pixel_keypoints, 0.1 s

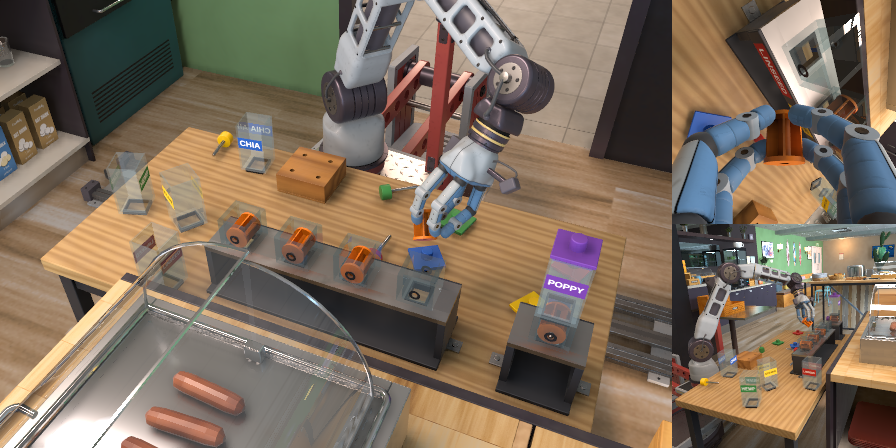R 157 -1 1078, -46 82 35, -67 -7 -74, 11, tips 18 -15 145, 18 12 144, -18 18 147, -18 -18 146. Base. Camera 865, -1 -76 -65

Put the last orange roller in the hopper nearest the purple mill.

R634388493601489485592486494t500513494i500484492m500476488r500524488
